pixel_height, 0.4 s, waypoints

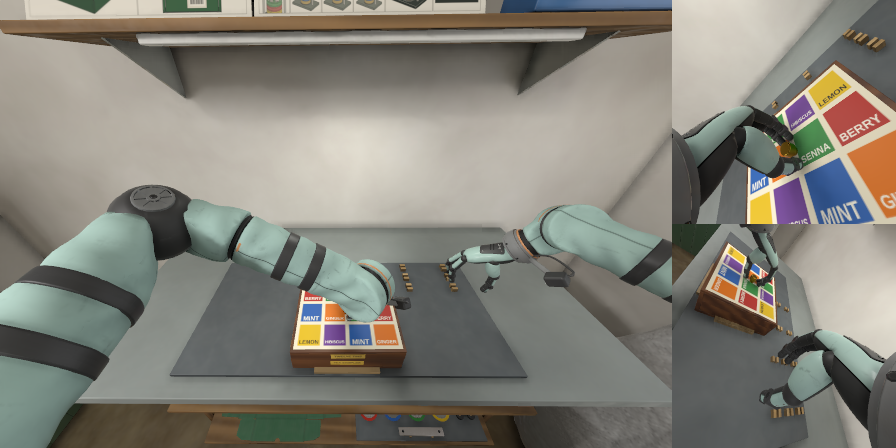R 293 391 344, 0 100 0, -84 0 55, 50, tips 13 8 105, 20 70 106, 6 71 105. L 21 450 319, -5 100 -3, 23 -1 -97, 26, tips 12 -19 105, 20 -57 106, 5 -59 105. Base. Camera 541, -1 56 83, 100 1 0

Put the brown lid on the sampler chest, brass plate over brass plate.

R467280150500498499501t500500500i500500500m500500500 L346301113500500500504t501503500i500495500m500496500 B500500500
